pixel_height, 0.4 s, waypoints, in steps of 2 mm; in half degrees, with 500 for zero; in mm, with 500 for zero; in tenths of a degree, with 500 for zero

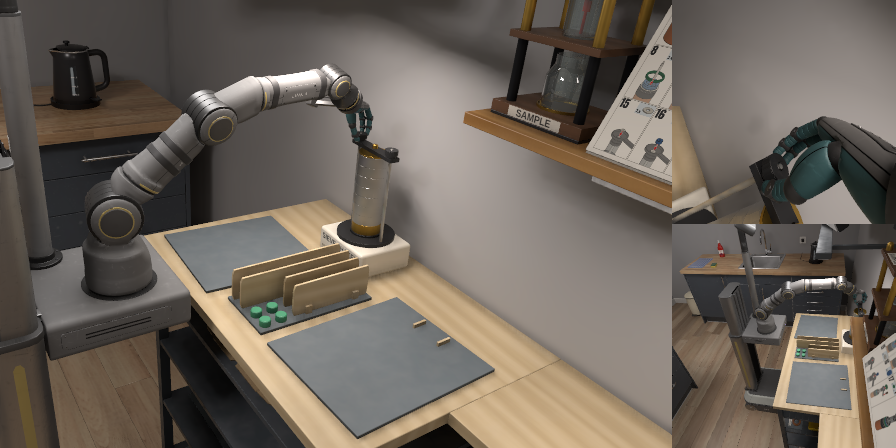R 103 495 1537, 21 96 16, 49 -25 83, 27, tips 11 17 105, 20 57 105, 5 57 105. Base. Camera 1663, 4 44 90, 100 -8 0

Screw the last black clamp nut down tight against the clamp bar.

R360133585523600517483t503515496i499493498m500494497 B500500500
